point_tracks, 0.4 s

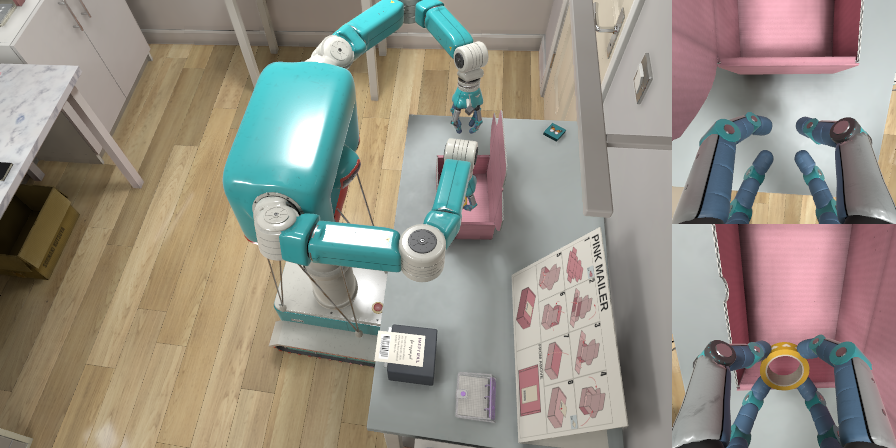R 327 -62 1460, 17 47 87, 64 61 -46, 37, tips 0 -24 122, 25 0 123, 0 26 123, -25 0 123. L 374 -282 1584, 9 73 68, -79 47 -40, 34, tips 0 24 123, 23 0 123, 0 -24 123, -24 0 123. Base. Camera 2160, -12 -52 -85
0: (458.9, 175.0, 1.356)
1: (450.1, 193.4, 1.473)
2: (466.0, 205.9, 1.447)
3: (0.000, -0.024, 0.122)
4: (0.025, 0.000, 0.123)
5: (0.000, 0.026, 0.123)
6: (-0.025, 0.000, 0.123)
10: (467.4, 88.0, 1.502)
11: (457.9, 128.9, 1.573)
12: (470.9, 121.4, 1.594)
13: (0.000, 0.024, 0.123)
14: (0.023, 0.000, 0.123)
15: (0.000, -0.024, 0.123)
16: (-0.024, 0.000, 0.123)
base: (0.000, 0.000, 0.000)

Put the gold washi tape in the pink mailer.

0: (457.3, 183.7, 1.389)
1: (450.8, 202.6, 1.502)
2: (462.2, 211.7, 1.483)
3: (0.000, -0.014, 0.118)
4: (0.009, 0.000, 0.116)
5: (0.000, 0.011, 0.117)
6: (-0.009, 0.000, 0.117)
10: (467.3, 87.9, 1.502)
11: (457.9, 128.9, 1.573)
12: (470.9, 121.3, 1.595)
14: (0.024, 0.000, 0.123)
16: (-0.024, 0.000, 0.124)
